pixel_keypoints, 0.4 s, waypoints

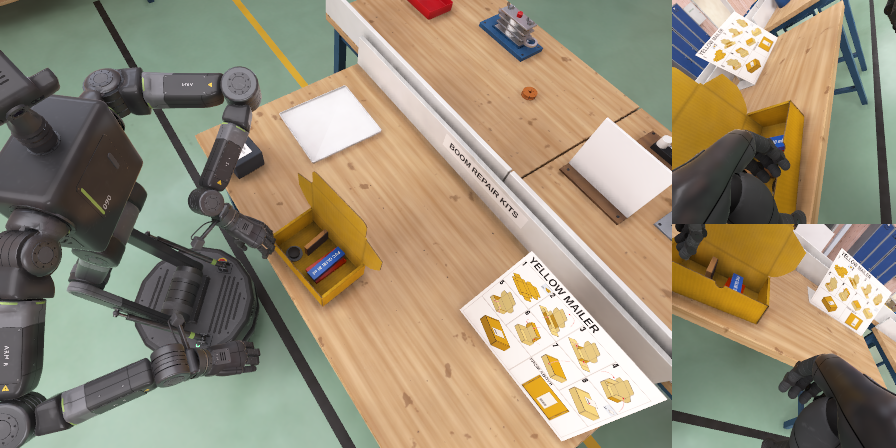R -253 340 1085, -1 43 90, 96 -26 13, 54, tips 15 13 124, 21 81 125, 4 82 126, -13 82 122, -27 84 109. L -233 77 1211, -1 46 89, -95 -28 13, 47, tips 15 -16 125, 21 -78 126, 4 -78 126, -13 -78 122, -28 -80 109. Base. Camera 2060, 1 -46 -89

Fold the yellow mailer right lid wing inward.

R390685500386704499416690500t500500500m500500500r500500500l500501500 L411511500407533500430544499t500500500i500500500m500501500r500500500l500501500 B534420605
